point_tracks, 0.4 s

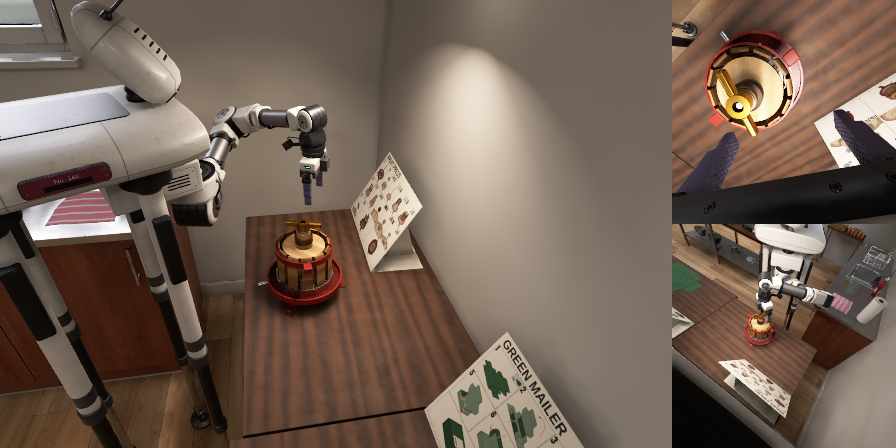R -65 -98 1212, 0 82 57, 25 -55 80, 104. Base. Camera 1730, 2 -82 -57
0: (312.1, 153.3, 1.143)
1: (306.9, 200.7, 1.162)
2: (319.1, 180.5, 1.261)
base: (0.000, 0.000, 0.000)

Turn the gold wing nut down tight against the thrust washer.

0: (304.9, 151.0, 1.130)
1: (299.7, 198.9, 1.150)
2: (312.6, 178.8, 1.248)
